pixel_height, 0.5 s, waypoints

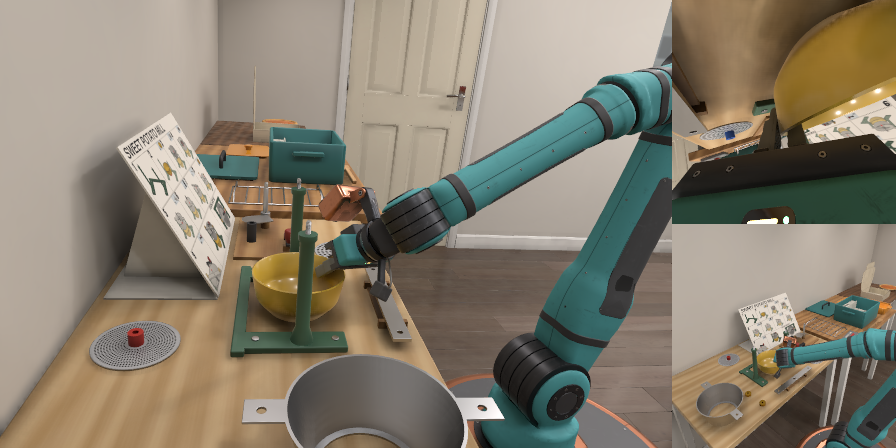R 10 377 789, -58 65 49, -75 -19 -63, 9. Camera 425, 3 34 94, 100 -8 0

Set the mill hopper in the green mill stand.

R324267053500500500517
